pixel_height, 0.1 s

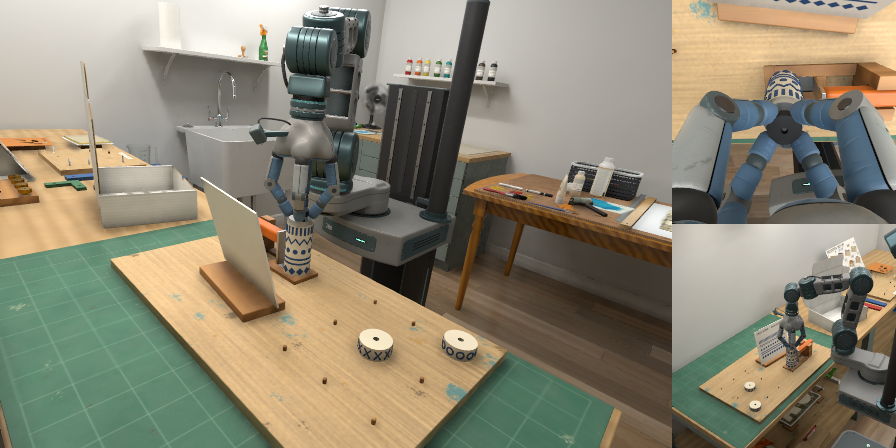R -42 220 666, 0 100 0, 2 0 100, 25, tips 0 -21 158, 22 0 157, 0 23 157, -22 0 157. Base. Camera 374, 3 34 94, 100 -10 0

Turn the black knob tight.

R300207154500497500485t500503499i495500498m500495498r505500498
